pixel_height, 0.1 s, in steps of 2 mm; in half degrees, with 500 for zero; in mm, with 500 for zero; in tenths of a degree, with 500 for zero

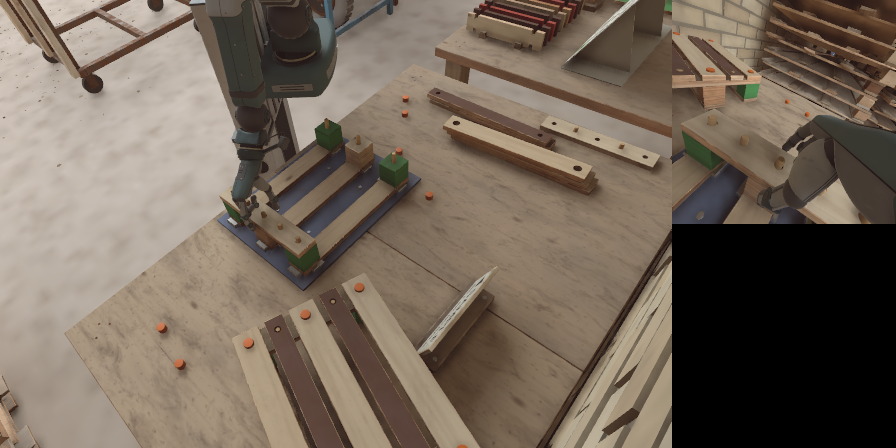R -272 790 685, 27 94 -23, -64 -1 -77, 43, tips 16 7 125, 15 87 126, 6 43 70. Base. Camera 1738, -9 77 63, 99 12 0

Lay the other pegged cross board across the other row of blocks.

R261212479500500500501t500499500i500501500m500501503 B500500500
